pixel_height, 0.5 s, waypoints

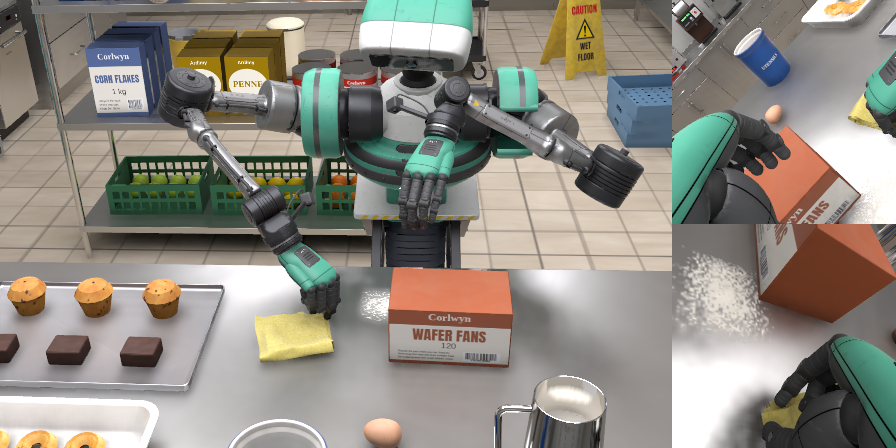R -59 857 1229, -1 100 0, 81 1 -58, 7, tips 15 31 124, 16 62 125, 6 43 74, -10 40 66, -21 39 60. L 116 678 1259, -8 99 -15, 42 17 89, 60, tips 15 -9 125, 21 -84 126, 4 -84 126, -13 -84 122, -27 -87 109. Camera 872, -2 48 88, 100 4 0

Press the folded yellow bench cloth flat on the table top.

R319310013501500500493t501511497i502488497m500500494r500500495l501500495 L415213194t500500500i500500500m500500500r500500500l500501500
